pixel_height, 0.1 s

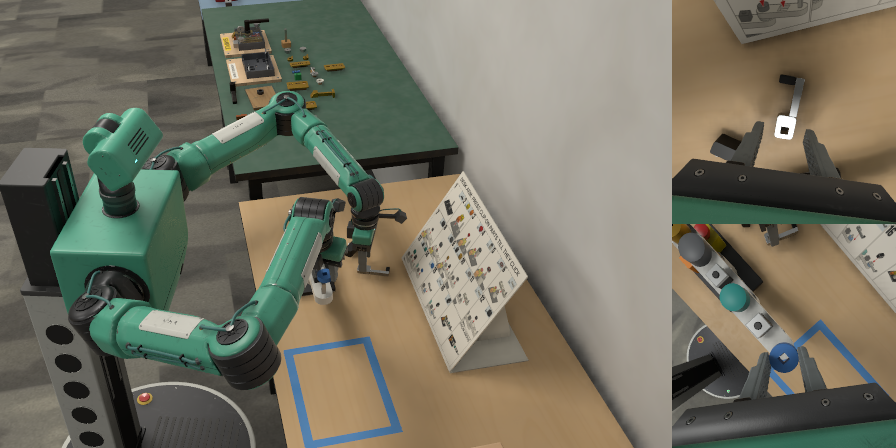R -35 1117 1316, 9 96 27, 94 0 -35, 35. L 65 1289 1571, 0 100 0, -20 0 -98, 50. Base. Camera 1325, 0 60 80, 100 1 0

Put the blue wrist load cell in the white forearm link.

R322272206500500501465 L364259036 B500500500
